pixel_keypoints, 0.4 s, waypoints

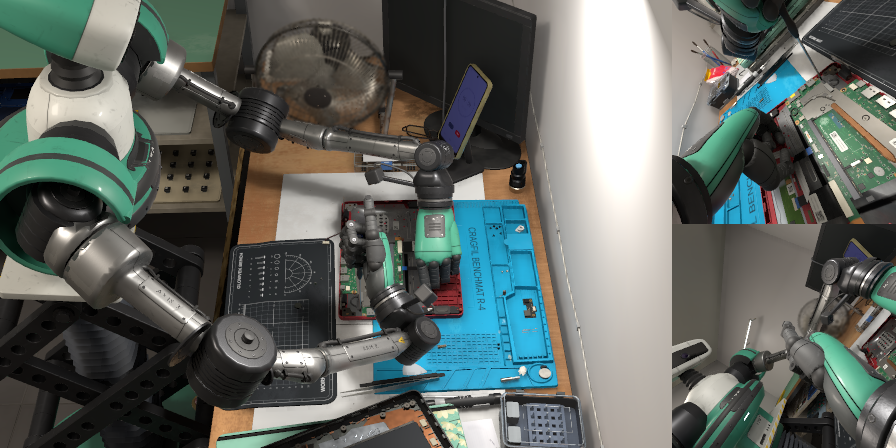R -15 5 1516, -90 -43 -3, 35 -76 55, 0, tips 54 100 77, 23 46 56, 5 45 53, -12 42 47, -29 41 43. L 156 99 1698, 5 72 69, 3 -69 72, 1, tips 18 -35 106, 18 -59 107, 7 -44 74, -10 -40 65, -21 -39 59. Base. Camera 1246, -6 -73 -68

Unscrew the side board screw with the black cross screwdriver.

R560549505488516497490501498t501500500i500501499m500502499r500501500l500501500 L589514502588578504589594502i499497503m500500501r500500500l501501499 B500500500
